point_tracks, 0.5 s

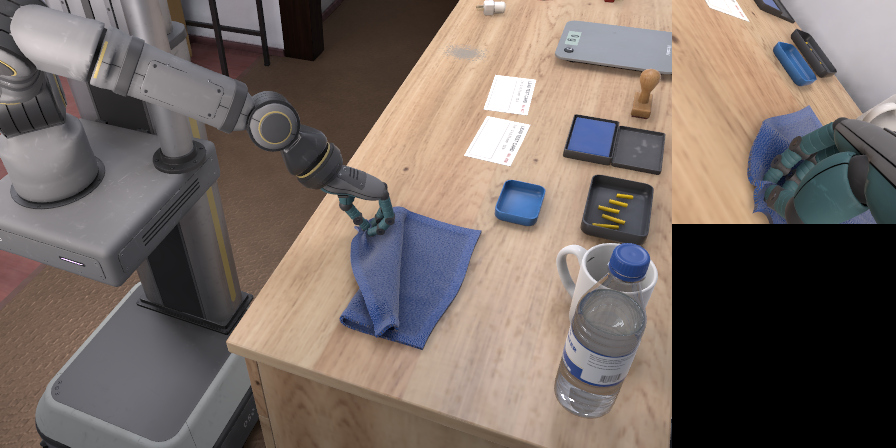R 44 4 924, 10 74 66, 99 0 -14, 0, tips 14 37 100, 21 47 103, 4 46 102. Camera 1411, -5 -75 -66
0: (360.1, 156.9, 0.844)
1: (359.2, 225.6, 0.925)
2: (373.3, 225.5, 0.922)
3: (0.014, 0.037, 0.100)
4: (0.021, 0.047, 0.103)
5: (0.004, 0.046, 0.102)

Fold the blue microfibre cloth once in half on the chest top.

0: (360.7, 158.7, 0.845)
1: (359.7, 227.2, 0.926)
2: (373.7, 227.2, 0.923)
3: (0.017, 0.062, 0.086)
4: (0.016, 0.026, 0.093)
5: (0.004, 0.036, 0.099)
